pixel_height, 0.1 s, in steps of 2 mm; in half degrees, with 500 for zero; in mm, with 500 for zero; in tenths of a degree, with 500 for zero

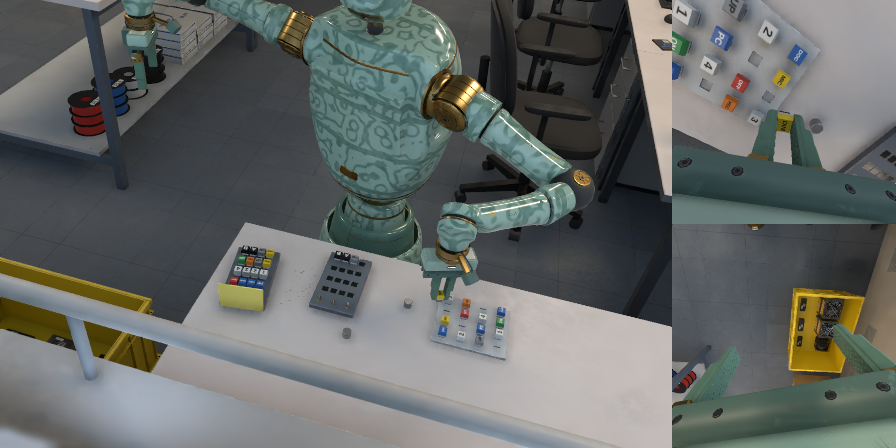R -417 763 1439, 0 100 0, 1 0 -100, 110. L 300 1008 967, 0 100 1, -100 0 -10, 17. Base. Camera 1817, 4 65 76, 100 -7 0

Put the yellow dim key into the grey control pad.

R147072527500500500500 L422280407500469500483 B500500500
